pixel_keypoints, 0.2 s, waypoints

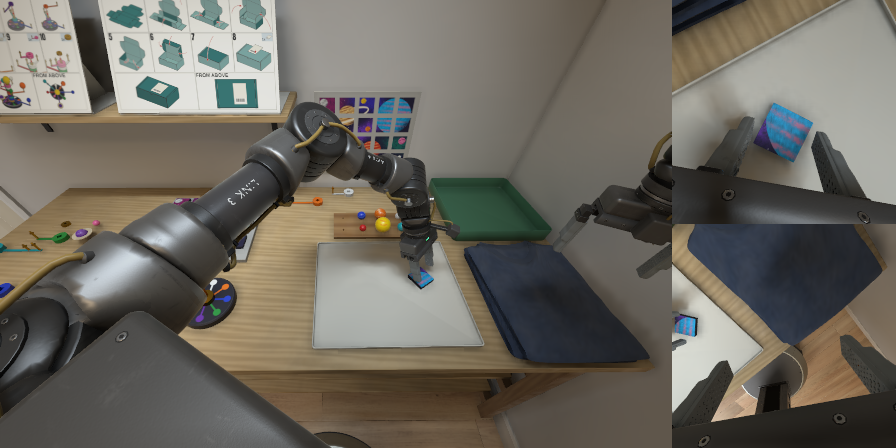R 462 56 435, 0 73 68, 88 33 -35, 110. L 241 124 689, 28 85 45, -67 51 -54, 60. Base. Head 29 43. Camera 609, 0 -73 -68

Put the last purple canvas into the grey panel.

R823466499 L581510509577577505594556494 B500500500
